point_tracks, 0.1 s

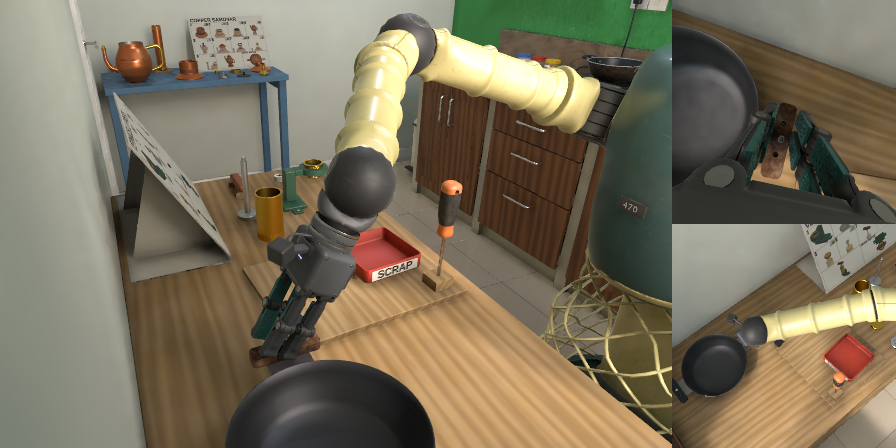R -76 148 654, -46 86 23, -42 -44 79, 25. Base. Camera 531, 0 -89 -46
0: (318.2, 258.4, 0.627)
1: (282.8, 346.1, 0.636)
2: (271.5, 325.1, 0.672)
base: (0.000, 0.000, 0.000)

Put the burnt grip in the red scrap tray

0: (317.9, 256.1, 0.626)
1: (279.2, 338.1, 0.645)
2: (274.2, 328.8, 0.661)
